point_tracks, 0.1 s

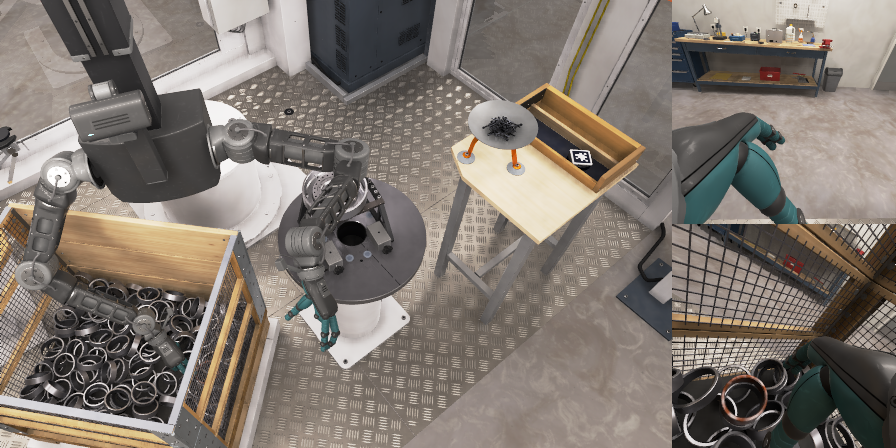R -530 482 1764, 14 55 83, 59 62 -51, 96, tips 15 -12 123, 24 105 124, 6 106 125, -10 40 66. L -70 259 1219, -37 82 44, -78 -53 32, 96, tips 15 13 123, 24 -106 124, 6 -107 125, -10 -40 66. Base. Camera 1908, -3 -56 -83
0: (169.7, 348.8, 1.665)
1: (176.7, 348.1, 1.794)
2: (191.2, 373.3, 1.734)
3: (0.015, -0.012, 0.123)
4: (0.024, 0.105, 0.124)
5: (0.006, 0.106, 0.125)
6: (-0.010, 0.040, 0.066)
10: (324.0, 292.7, 1.166)
11: (288.1, 315.9, 1.238)
12: (324.7, 344.6, 1.201)
13: (0.015, 0.013, 0.123)
14: (0.024, -0.106, 0.124)
15: (0.006, -0.107, 0.125)
16: (-0.010, -0.040, 0.066)
base: (0.000, 0.000, 0.000)

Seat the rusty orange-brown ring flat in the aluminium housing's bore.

0: (171.9, 349.5, 1.669)
1: (178.6, 348.7, 1.798)
2: (193.1, 373.9, 1.739)
4: (0.024, 0.106, 0.124)
5: (0.005, 0.106, 0.125)
10: (324.1, 292.6, 1.166)
11: (288.2, 315.8, 1.238)
12: (324.8, 344.6, 1.201)
15: (0.006, -0.108, 0.125)
